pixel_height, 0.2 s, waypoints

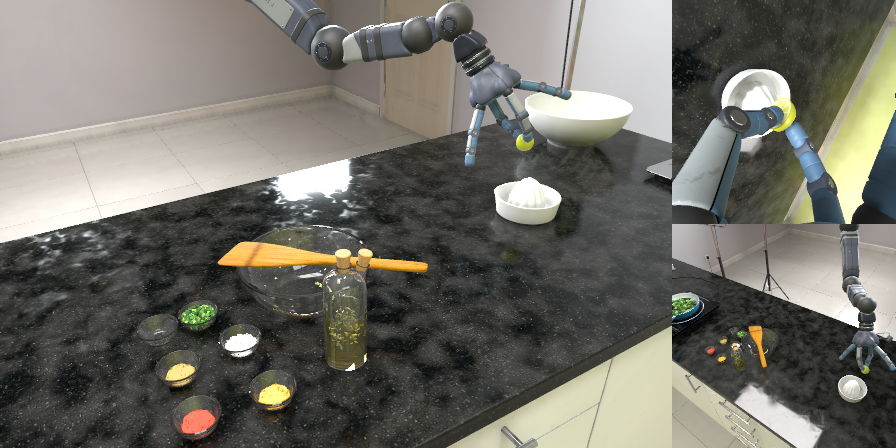R 350 368 1003, 53 80 -28, 12 -40 -91, 9, tips 0 -12 147, 115 0 128, 0 13 148, -116 0 128. Base. Camera 512, -2 48 88, 100 3 0

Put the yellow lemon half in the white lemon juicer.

R521138136500500500491t500502499i500500500m500496499r500500499 B500500500
